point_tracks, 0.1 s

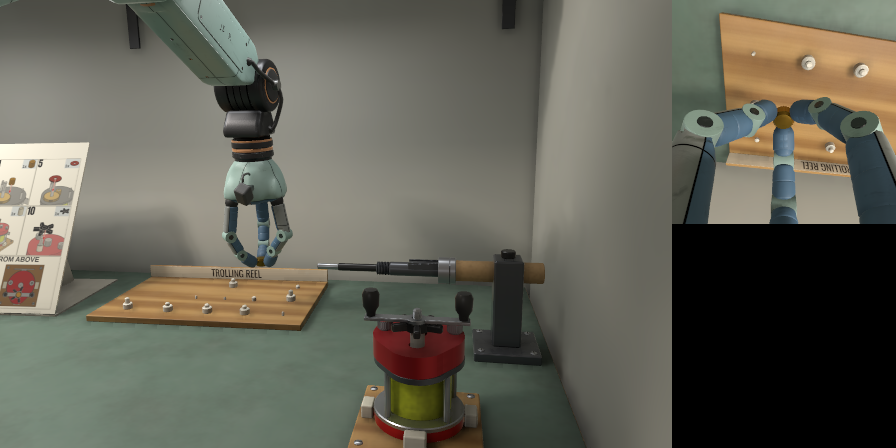R -114 49 849, 4 97 25, -85 -10 52, 13, tips 0 -15 146, 13 7 146, -13 7 146. Base. Camera 309, -3 -98 -20
0: (253.9, 177.4, 0.818)
1: (268.5, 256.7, 0.840)
2: (251.4, 253.9, 0.857)
3: (0.000, -0.015, 0.146)
4: (0.013, 0.007, 0.146)
5: (-0.013, 0.007, 0.146)
base: (0.000, 0.000, 0.000)

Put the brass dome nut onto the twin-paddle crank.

0: (251.2, 156.9, 0.766)
1: (268.9, 236.6, 0.810)
2: (257.8, 234.4, 0.820)
3: (0.000, -0.010, 0.144)
4: (0.005, 0.004, 0.142)
5: (-0.006, 0.003, 0.142)
